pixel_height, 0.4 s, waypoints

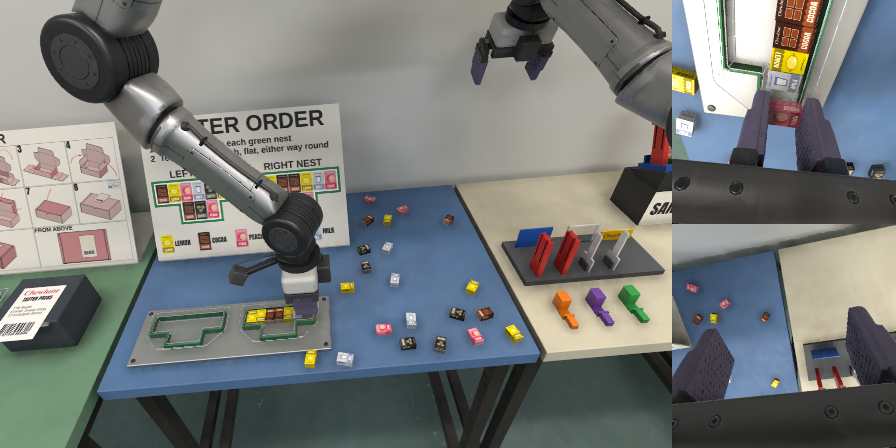R 301 252 743, -2 93 37, 100 0 6, 94. L -85 529 443, 0 100 0, -4 0 100, 25. Base. Camera 576, -4 63 78, 100 6 0

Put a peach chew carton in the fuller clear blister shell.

R504070324500499501500 L305300046500500500496 B500500500
